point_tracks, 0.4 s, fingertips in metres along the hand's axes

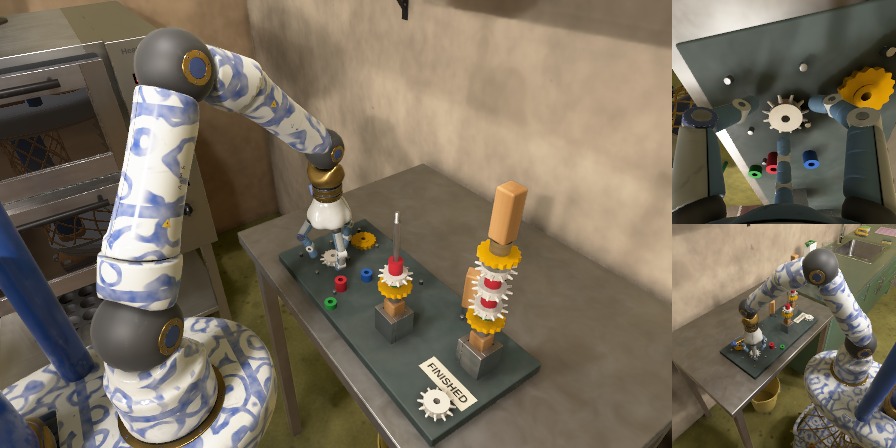R -9 65 974, 5 81 58, 99 4 -15, 64, tips 0 -40 146, 35 20 146, -34 20 146. Base. Camera 661, -5 -81 -58
0: (327.7, 206.7, 0.904)
1: (312.3, 251.6, 0.980)
2: (350.1, 253.6, 0.968)
3 thumb: (0.000, -0.040, 0.146)
4 index: (0.035, 0.020, 0.146)
5 middle: (-0.034, 0.020, 0.146)
base: (0.000, 0.000, 0.000)

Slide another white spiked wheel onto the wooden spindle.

0: (327.8, 208.6, 0.907)
1: (313.9, 253.2, 0.983)
2: (348.8, 255.0, 0.971)
3 thumb: (0.000, -0.036, 0.146)
4 index: (0.031, 0.018, 0.146)
5 middle: (-0.030, 0.018, 0.146)
